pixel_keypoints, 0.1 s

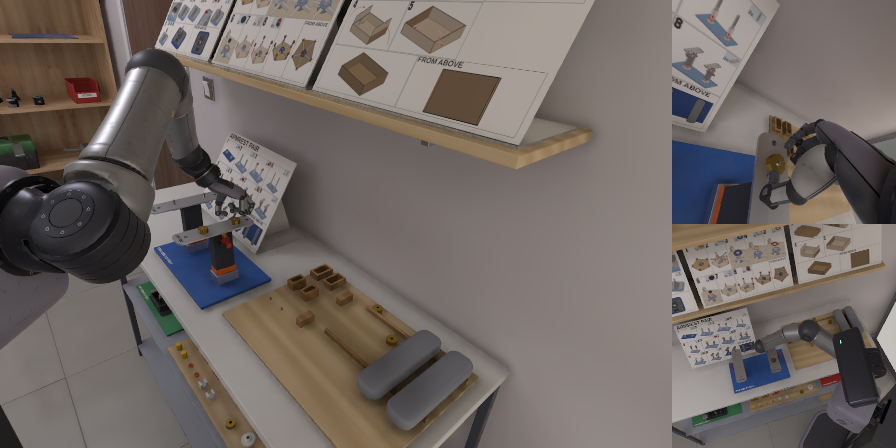R -259 -18 1000, -5 88 48, 99 -1 13, 21, tips 14 16 91, 13 63 92, 5 36 62, -9 34 55. Base. Camera 655, 5 -88 -47

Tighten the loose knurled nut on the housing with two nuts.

R395423498389489497408488499t500500500i500500500m500500500r500500499 B500500500
